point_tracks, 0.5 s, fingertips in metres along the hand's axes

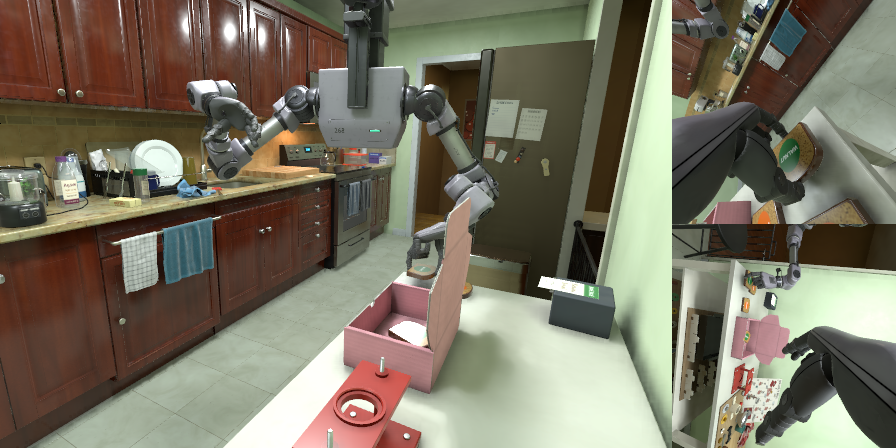R -257 -207 899, 5 72 -69, 100 0 6, 96, tips 15 -12 123, 26 105 124, 5 106 125, -16 106 122, -40 102 103. L 240 123 1014, -21 98 -5, 89 17 -42, 43, tips 15 -7 124, 24 -85 126, 5 -44 65, -12 -41 57, -27 -39 53. Base. Camera 404, 2 -97 -24
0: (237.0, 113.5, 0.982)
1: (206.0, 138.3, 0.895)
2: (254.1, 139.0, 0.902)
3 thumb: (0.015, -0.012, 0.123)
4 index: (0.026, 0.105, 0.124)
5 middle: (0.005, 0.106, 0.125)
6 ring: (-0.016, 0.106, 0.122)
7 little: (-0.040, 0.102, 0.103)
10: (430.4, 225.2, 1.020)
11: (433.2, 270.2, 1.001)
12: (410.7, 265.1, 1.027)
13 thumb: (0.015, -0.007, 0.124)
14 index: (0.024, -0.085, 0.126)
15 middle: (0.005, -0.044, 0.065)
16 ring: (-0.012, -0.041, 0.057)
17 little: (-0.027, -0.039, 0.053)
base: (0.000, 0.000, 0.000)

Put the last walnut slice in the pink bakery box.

0: (236.8, 113.4, 0.981)
1: (205.7, 138.2, 0.894)
2: (253.9, 138.9, 0.902)
10: (423.1, 208.0, 0.895)
11: (428.9, 258.2, 0.880)
12: (408.7, 256.0, 0.886)
13 thumb: (0.016, -0.015, 0.124)
14 index: (0.023, -0.077, 0.125)
15 middle: (0.005, -0.045, 0.063)
16 ring: (-0.012, -0.042, 0.056)
17 little: (-0.027, -0.039, 0.052)
